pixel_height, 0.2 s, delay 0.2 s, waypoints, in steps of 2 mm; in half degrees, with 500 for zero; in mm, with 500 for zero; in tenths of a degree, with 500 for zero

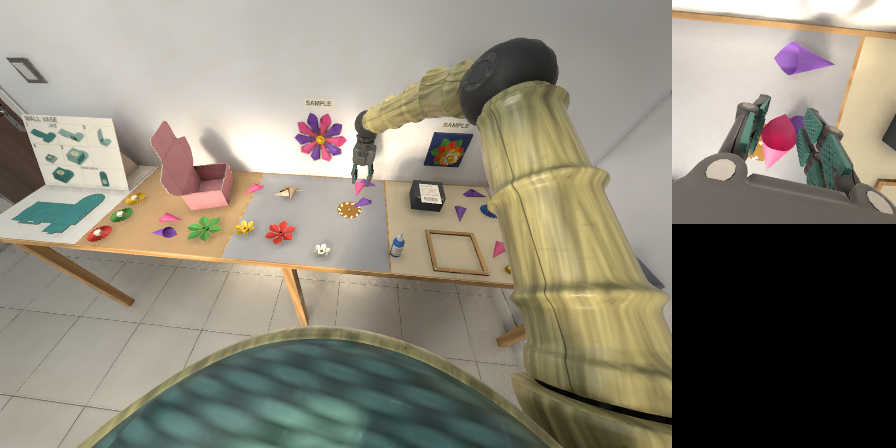R 109 577 770, 0 100 0, 95 0 -31, 45. Base. Camera 1449, 0 75 67, 100 0 0

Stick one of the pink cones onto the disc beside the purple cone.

R358181424501510500498 B500500500
